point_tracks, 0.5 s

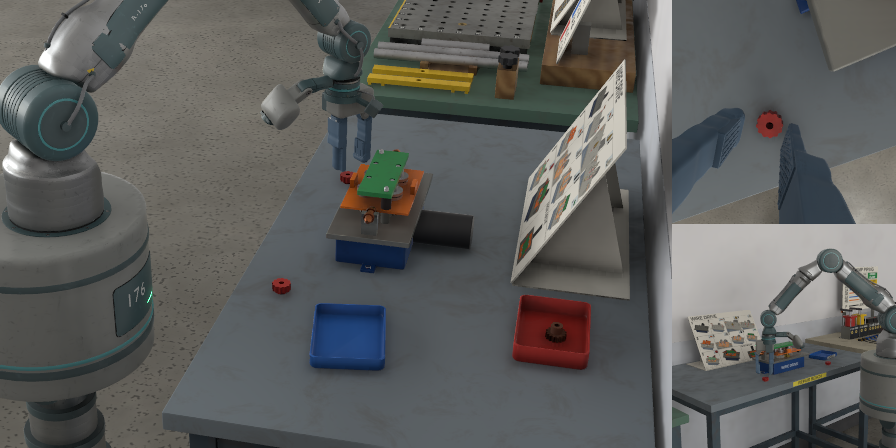R 11 -118 2162, -2 89 46, -79 27 -55, 40. Base. Camera 941, 2 -89 -46
0: (341.7, 103.5, 2.107)
1: (352.5, 158.0, 2.179)
2: (328.2, 165.5, 2.146)
base: (0.000, 0.000, 0.000)

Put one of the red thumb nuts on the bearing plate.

0: (342.0, 118.6, 2.120)
1: (352.7, 172.2, 2.192)
2: (328.5, 179.9, 2.159)
